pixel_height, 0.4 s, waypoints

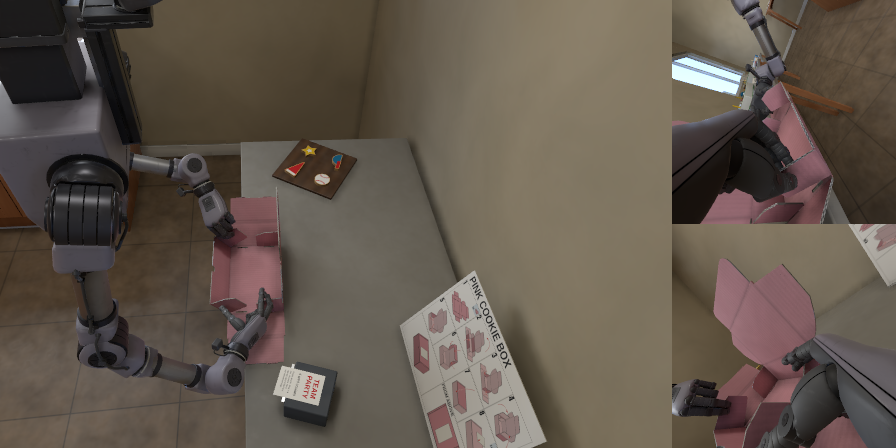R -159 1176 700, -39 14 91, 91 -11 40, 96, tips 15 -12 123, 26 105 125, 5 107 125, -11 40 66, -27 38 60. L -235 1175 940, 53 85 -1, -14 10 98, 5, tips 15 -36 125, 21 -57 125, 5 -55 126, -11 -40 66, -27 -38 59. Base. Camera 1252, 6 76 65, 100 -8 0

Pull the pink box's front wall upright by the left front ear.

R242302070498500505500t500500500i500501500m500499500r500500501l500500500 L228231077499501504495t501486495i500508498m500508497r500500499l500500499 B500500500
